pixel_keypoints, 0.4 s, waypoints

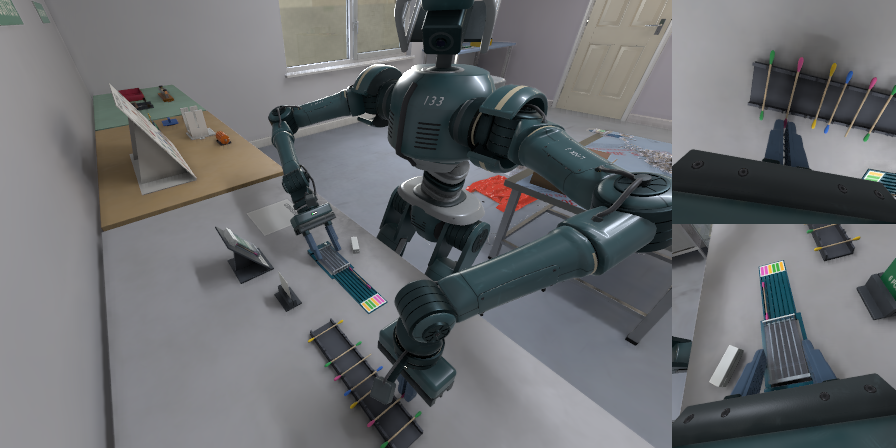R -22 73 811, 42 91 -5, -82 36 -45, 51. L 120 279 503, 4 81 59, -57 -47 68, 4. Base. Camera 558, -4 -81 -58

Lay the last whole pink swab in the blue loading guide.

R471472504498525501479539507 L569633550558687547566709537 B499500500
